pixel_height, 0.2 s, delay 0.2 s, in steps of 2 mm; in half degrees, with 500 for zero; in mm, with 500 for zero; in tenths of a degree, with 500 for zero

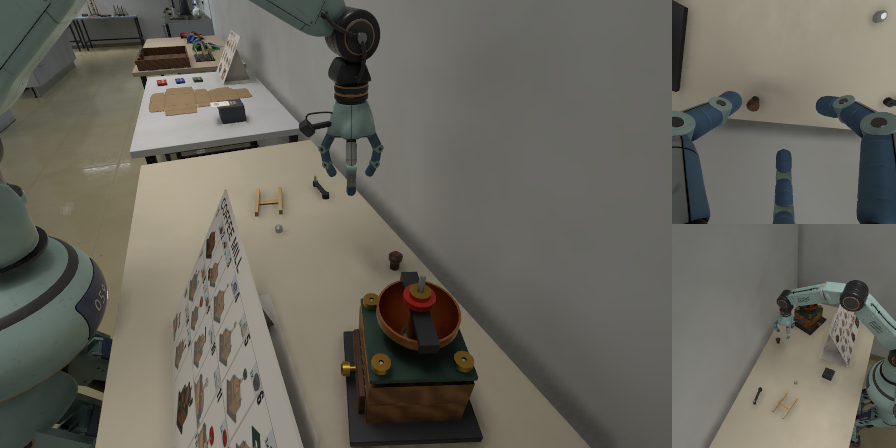R 28 317 625, 2 100 2, 3 -2 100, 77, tips 0 -53 147, 37 21 147, -37 21 147. Base. Camera 1303, 0 57 82, 100 1 0

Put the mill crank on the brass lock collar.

R337169478499432497470t500517500i488493500m512493500 B500500500
